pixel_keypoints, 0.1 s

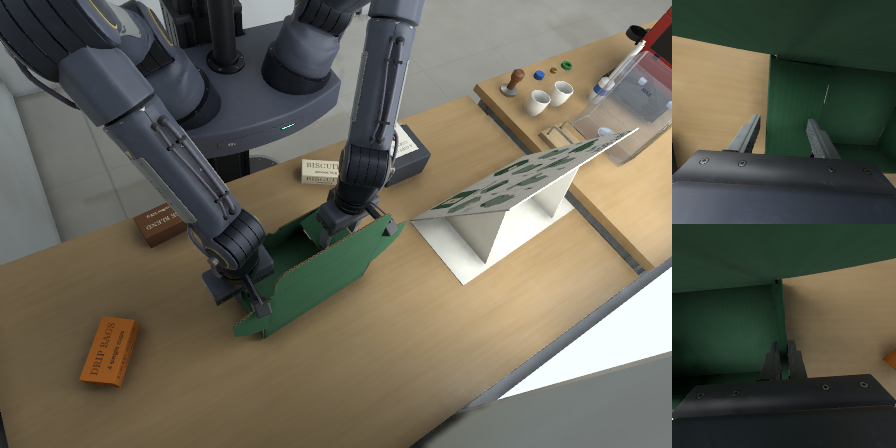R -177 131 778, -15 50 86, -80 45 -40, 9. L 6 21 850, -18 52 84, -78 44 -44, 62. Base. Camera 817, 15 -50 -85

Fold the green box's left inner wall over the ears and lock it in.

R402564501411597499400607502 L508478519486534526513510516
